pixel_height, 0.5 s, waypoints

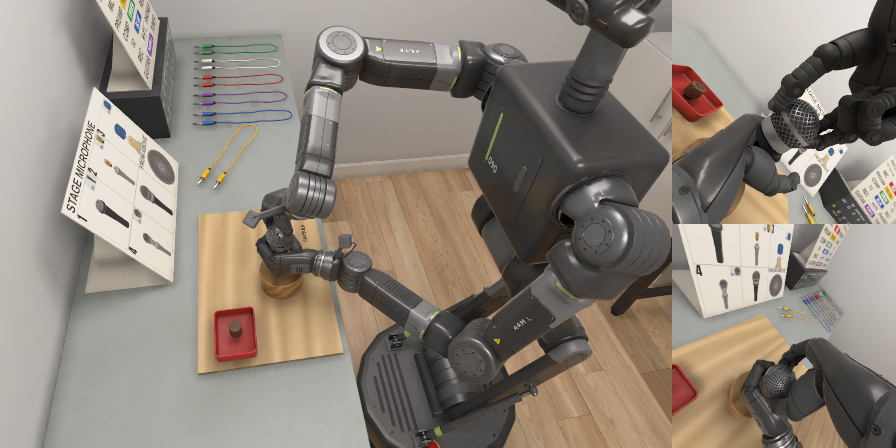R -79 770 660, 0 100 0, -51 0 86, 47, tips 14 15 124, 23 77 126, 7 77 125, -10 43 56, -22 42 51. L -122 824 708, -65 -8 76, 76 -1 65, 9, tips 15 -16 124, 17 -41 88, 5 -38 71, -10 -34 65, -20 -32 63. Base. Camera 951, 4 74 67, 100 -5 0

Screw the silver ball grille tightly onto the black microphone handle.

R279233180501631500485t503523496i498489498m500490498r500500500l501499501 L262231128499500499503t500500500i501496498m500497493r499497494l502500500 B500500500
